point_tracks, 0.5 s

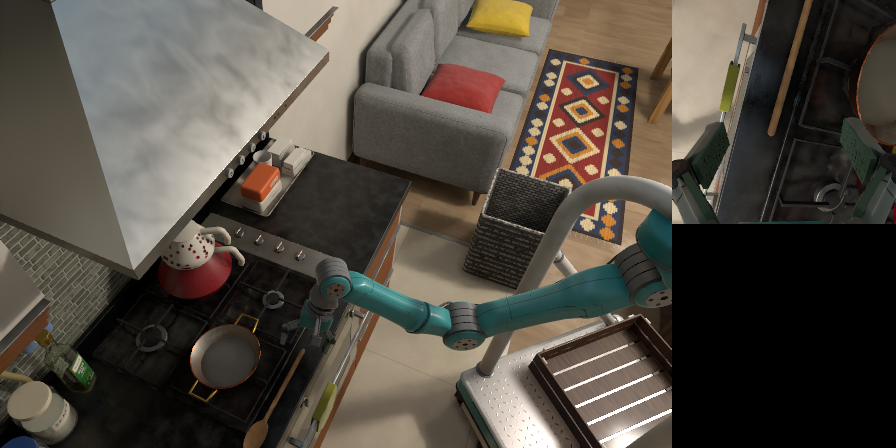R -81 306 1247, -32 79 52, -95 -27 -17, 96. Camera 1267, 1 -66 -75
0: (317.0, 311.8, 1.184)
1: (324.5, 350.2, 1.257)
2: (280.2, 339.6, 1.237)

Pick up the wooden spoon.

0: (309.1, 320.7, 1.204)
1: (311.6, 357.9, 1.269)
2: (283.5, 348.0, 1.270)
